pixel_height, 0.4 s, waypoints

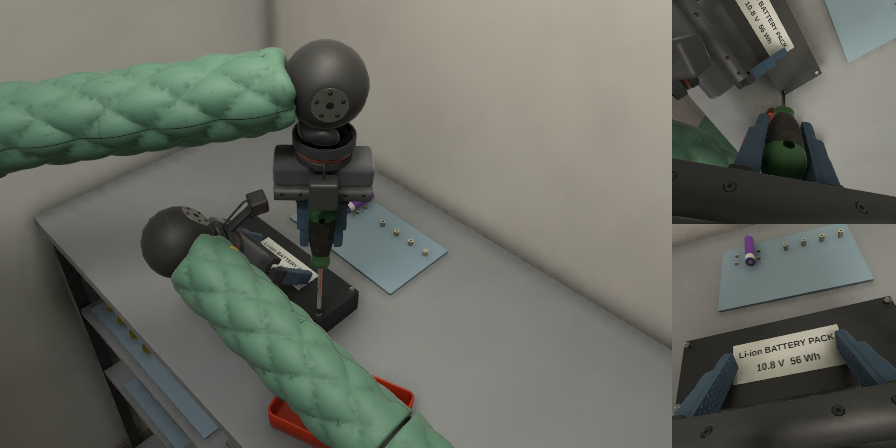R -64 642 636, 53 65 54, 72 0 -70, 100. L 0 505 542, 0 100 0, 100 0 2, 30. Base. Camera 698, 2 67 74, 100 -4 0

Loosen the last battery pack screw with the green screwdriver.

R278260048499500501500 L321229201500500500470 B500500500
